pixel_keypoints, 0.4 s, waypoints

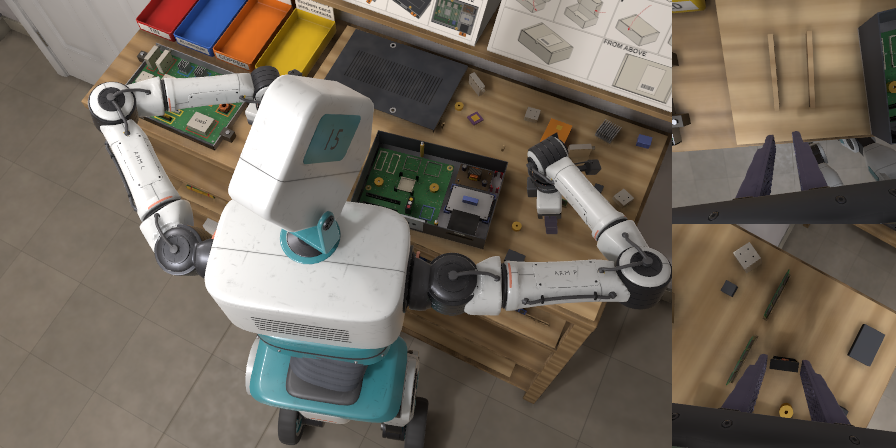R 487 -14 1524, 30 45 84, -15 89 -43, 50. L -115 -166 1597, 10 44 89, 90 34 -27, 26. Base. Camera 1448, -10 -44 -89

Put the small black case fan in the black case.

R711450500713481494713498506 L442350500
